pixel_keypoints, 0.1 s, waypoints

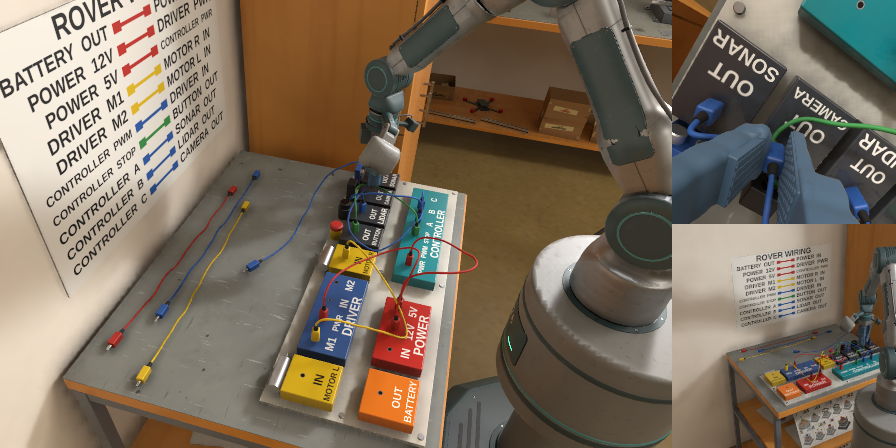R 90 -104 1153, -6 78 62, 7 62 -78, 11. Base. Camera 726, 5 -76 -65

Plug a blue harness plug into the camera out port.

R542366492536432488537439496 B501500500
